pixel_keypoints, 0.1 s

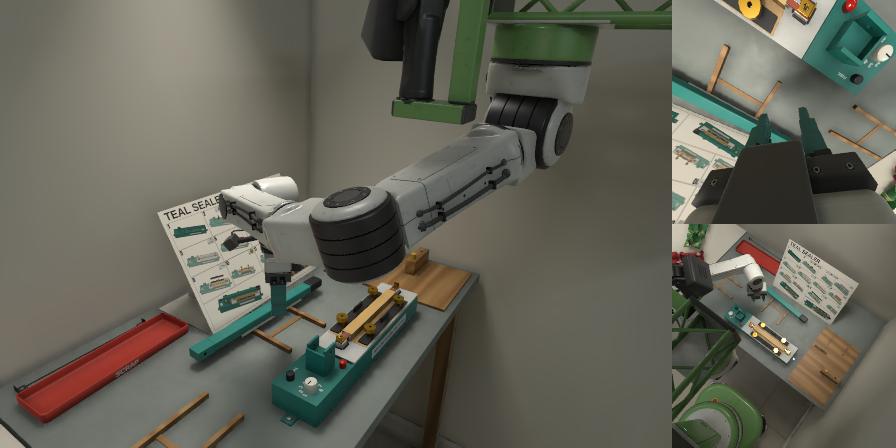R -116 160 894, -3 92 38, 15 38 -91, 41. Base. Camera 617, 3 -93 -37

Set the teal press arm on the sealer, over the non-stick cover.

R416535501414604498421626503 B500500500
